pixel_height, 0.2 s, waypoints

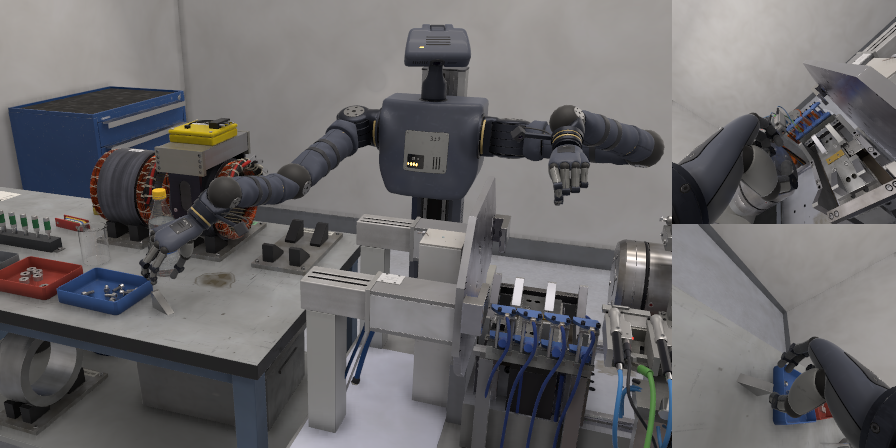R -375 585 1230, -38 92 8, -64 -20 -74, 40, tips 15 20 124, 24 74 125, 6 74 125, -10 40 66, -21 39 59. L 451 418 1197, -2 92 -40, 34 39 86, 13, tips 18 -27 106, 17 -67 108, 6 -43 74, -10 -40 66, -22 -40 59. Camera 668, 0 36 93, 100 0 0

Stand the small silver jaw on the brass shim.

R162274082500500500500t500500500i500500500m500500500r501500500l500500500 L558206250500500500499t500500500i500500500m500500500r500500499l500500500
